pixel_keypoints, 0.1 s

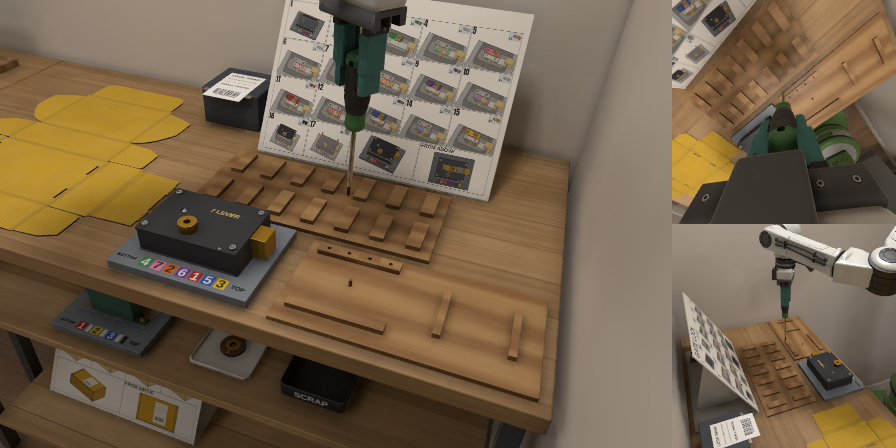R 25 -176 683, -4 80 59, 63 48 -61, 31. Base. Camera 1368, 4 -80 -60

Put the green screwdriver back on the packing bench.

R566136508541277501569291516 B500500500
